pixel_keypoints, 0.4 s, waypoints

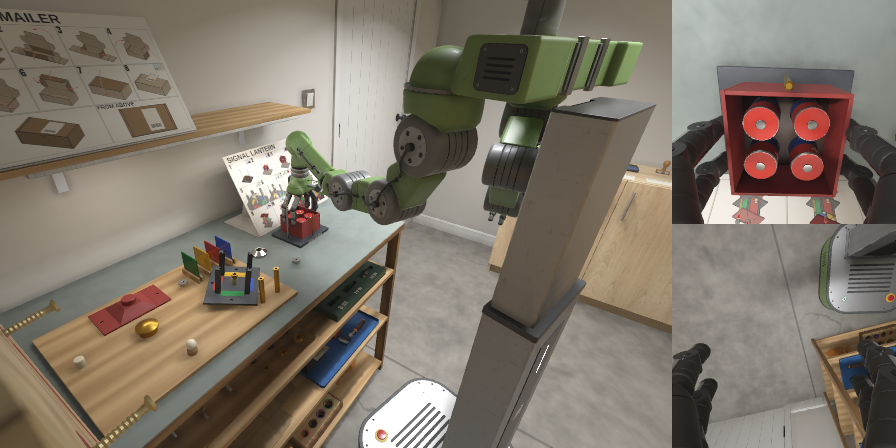R 618 -37 1251, -3 88 48, -76 29 -58, 126, tips 18 -74 147, 18 74 147, -18 74 147, -18 -74 147. L -126 -33 1227, -4 88 47, -56 37 -74, 96, tips 19 57 147, 18 -54 147, -18 -55 147, -18 57 146. Base. Camera 635, 3 -88 -48

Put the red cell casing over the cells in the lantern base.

R677438500i500500500m500500500 L463440502455494506473480497t500495501i500511501m500512501r500487501 B500500500
